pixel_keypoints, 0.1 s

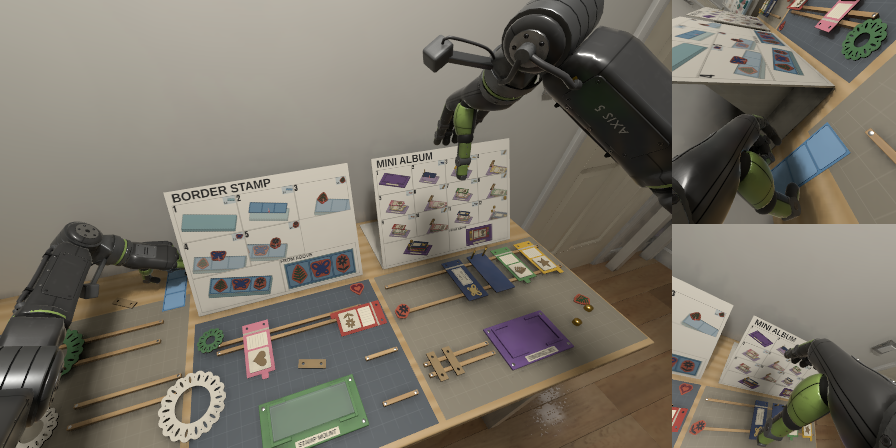R 197 -120 496, 0 74 67, -1 -67 74, 96, tips 15 -12 123, 21 106 124, 4 106 125, -13 107 122, -28 104 102. L -420 139 747, -6 58 81, -95 21 -22, 37, tips 15 -11 113, 15 -83 114, 6 -44 74, -10 -40 66, -21 -39 59. Base. Camera 633, 0 -74 -67

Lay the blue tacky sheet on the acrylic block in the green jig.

R635282500 L318551509329589509349581506t500500501i500500500m500500500r500501500l501500501
